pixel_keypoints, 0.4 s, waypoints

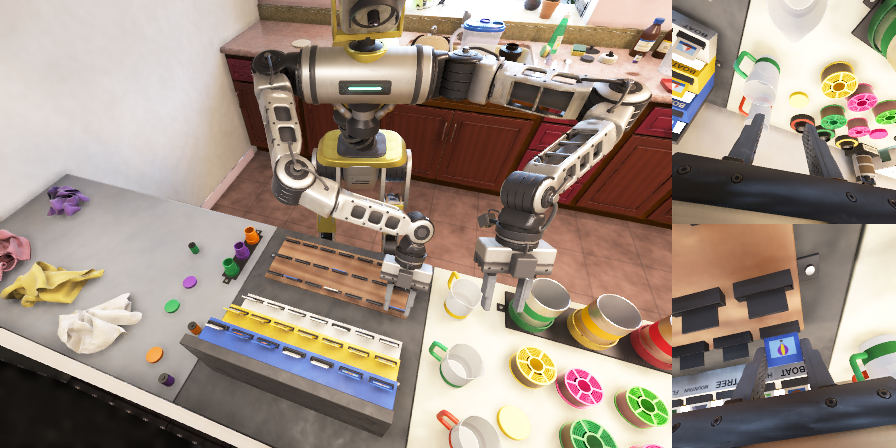R 148 203 740, -15 94 32, 95 23 -23, 38. L 305 145 557, 0 94 35, 100 3 -7, 46. Base. Camera 714, -3 -65 -76

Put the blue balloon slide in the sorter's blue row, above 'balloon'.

R571556493550617492570627494 L678524493 B500500500
